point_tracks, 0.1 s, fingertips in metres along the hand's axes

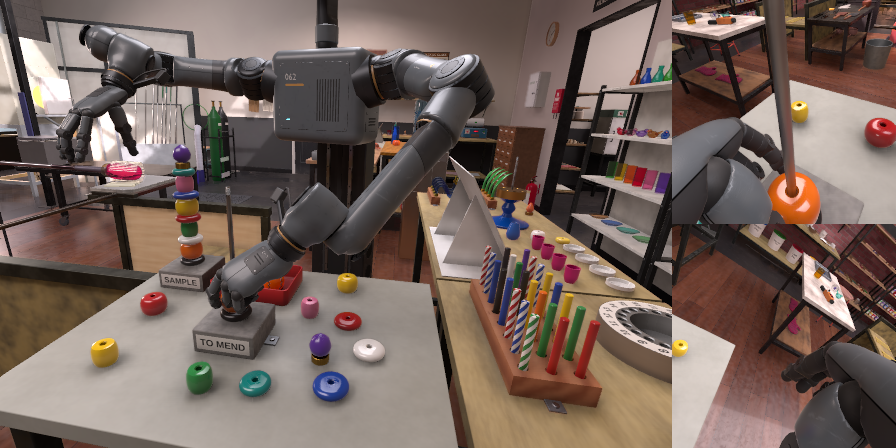R -475 -148 718, -3 95 31, -43 27 -86, 96, tips 17 -13 122, 29 106 123, 6 107 125, -18 107 121. L -175 131 612, -31 69 65, 72 -28 64, 31, tips 17 -13 124, 26 -77 125, 6 -45 64, -14 -43 57. Camera 401, 3 -95 -31
0: (94.4, 89.5, 0.681)
1: (131.4, 149.2, 0.768)
2: (74.9, 154.2, 0.668)
3 thumb: (0.017, -0.013, 0.122)
4 index: (0.029, 0.106, 0.123)
5 middle: (0.006, 0.107, 0.125)
6 ring: (-0.018, 0.107, 0.121)
10: (245.1, 254.4, 0.534)
11: (248.3, 291.7, 0.628)
12: (222.0, 303.7, 0.595)
13 thumb: (0.017, -0.013, 0.124)
14 index: (0.026, -0.077, 0.125)
15 middle: (0.006, -0.045, 0.064)
16 ring: (-0.014, -0.043, 0.057)

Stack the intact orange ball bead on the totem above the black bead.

0: (94.5, 89.4, 0.681)
1: (131.4, 149.1, 0.768)
2: (74.9, 154.1, 0.668)
10: (252.9, 254.4, 0.518)
11: (255.7, 292.3, 0.613)
12: (226.7, 305.9, 0.577)
13 thumb: (0.017, -0.008, 0.124)
14 index: (0.027, -0.082, 0.125)
15 middle: (0.006, -0.044, 0.066)
16 ring: (-0.014, -0.042, 0.059)
